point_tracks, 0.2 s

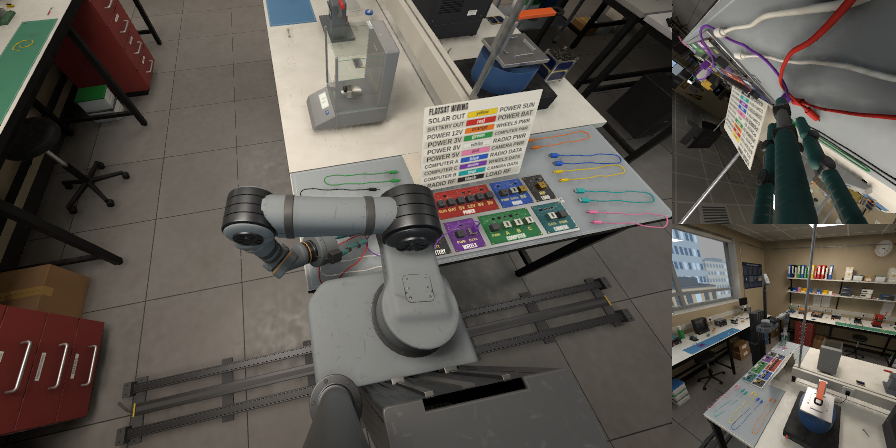R 82 35 866, 76 -20 61, -38 62 68, 33. Base. Camera 1697, 0 -46 -89
0: (331.8, 242.8, 0.792)
1: (363.6, 228.7, 0.848)
2: (356.4, 238.4, 0.884)
base: (0.000, 0.000, 0.000)

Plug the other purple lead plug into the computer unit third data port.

0: (331.9, 242.7, 0.792)
1: (363.7, 228.7, 0.848)
2: (356.4, 238.3, 0.884)
